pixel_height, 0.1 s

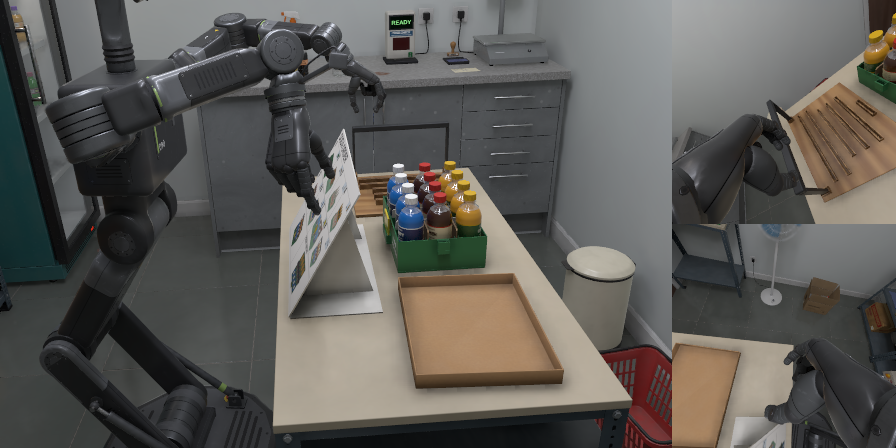R -38 397 972, 38 89 24, -26 36 -90, 47, tips 15 4 125, 15 89 125, 6 44 74, -10 40 66, -21 39 60. L 68 493 1811, 0 100 0, -100 0 -6, 40, tips 15 -19 124, 24 -74 126, 6 -74 125, -10 -41 66, -22 -39 59. Base. Camera 731, -2 43 90, 100 4 0

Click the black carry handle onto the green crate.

R321188334i500500500m500500500r500500499l500500500 L362106238500497501500t500500500m500500500r500500500l501500500 B500499488
